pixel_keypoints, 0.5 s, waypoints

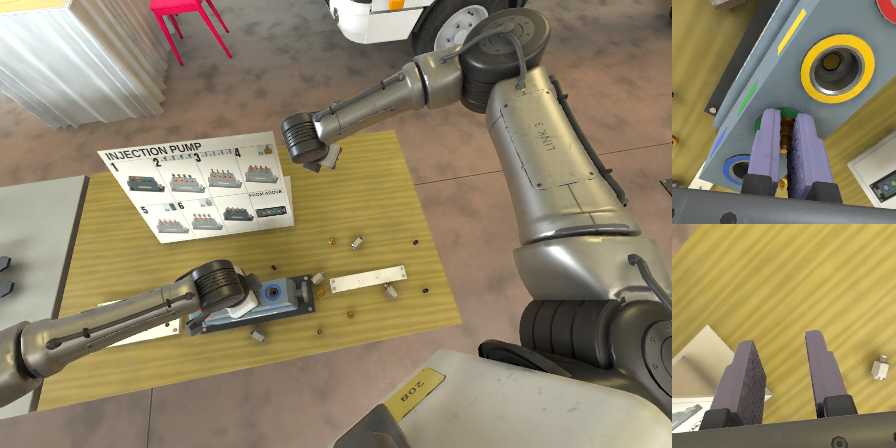R -26 -176 636, 21 -8 98, 91 39 -16, 33. L -213 176 599, 0 38 93, -56 -77 31, 10. Base. Camera 790, 0 -38 -93

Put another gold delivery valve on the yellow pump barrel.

L391595487405584502420626476 B500500500
